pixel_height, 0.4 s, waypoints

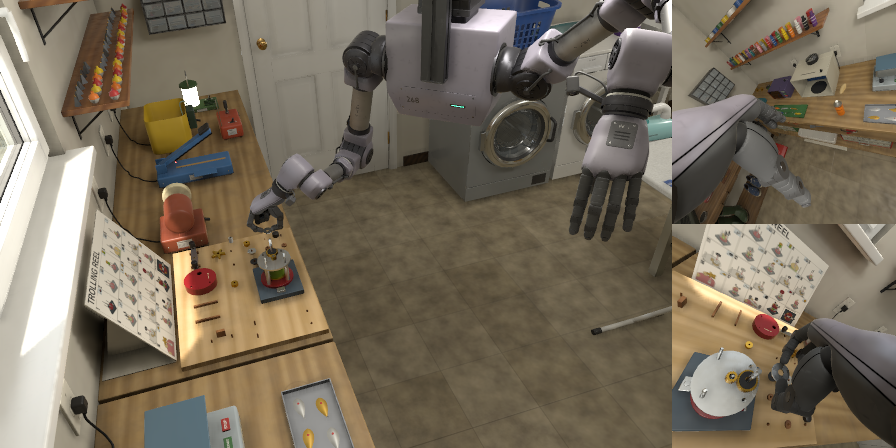R -271 948 1290, -2 100 0, -100 -2 6, 12, tips 15 26 109, 22 62 111, 5 44 63, -12 42 56, -28 39 51. L 347 492 681, 0 100 0, 48 0 88, 96, tips 15 12 123, 26 -105 124, 5 -106 125, -16 -106 122, -40 -102 103. Base. Camera 1127, -4 59 81, 100 7 0

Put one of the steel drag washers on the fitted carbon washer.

R268236174500492500488t501508497i499492496m500500500r500500500l500500500 L588206635 B500500500
